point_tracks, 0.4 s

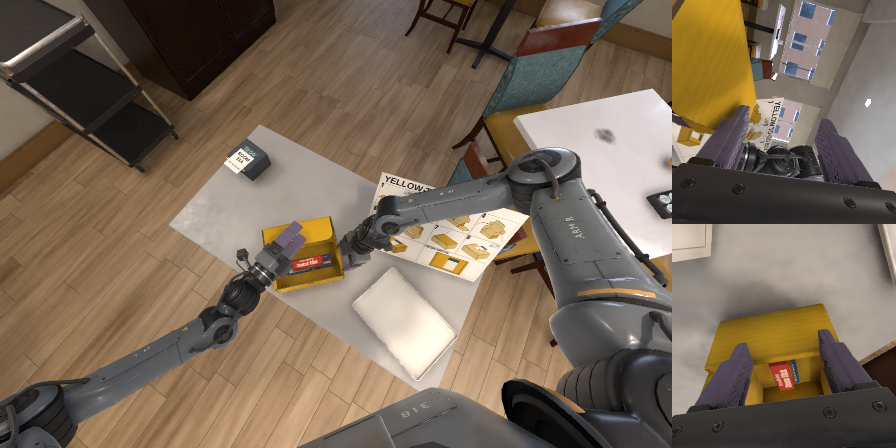R 28 110 835, -35 41 84, 22 91 -35, 69. L -102 26 676, 61 -72 35, -2 -45 -89, 69. Base. Head -20 69. Camera 1703, 0 -36 -93
0: (359.1, 243.9, 0.734)
1: (340.5, 243.6, 0.851)
2: (346.6, 269.3, 0.820)
10: (265.7, 267.6, 0.635)
11: (294.4, 225.5, 0.636)
12: (299.5, 239.3, 0.716)
base: (0.000, 0.000, 0.000)
head: (-0.356, 1.201)

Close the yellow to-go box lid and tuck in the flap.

0: (358.4, 245.1, 0.742)
1: (340.7, 244.4, 0.860)
2: (346.7, 270.1, 0.828)
10: (266.1, 259.3, 0.622)
11: (293.4, 216.7, 0.660)
12: (299.8, 239.8, 0.722)
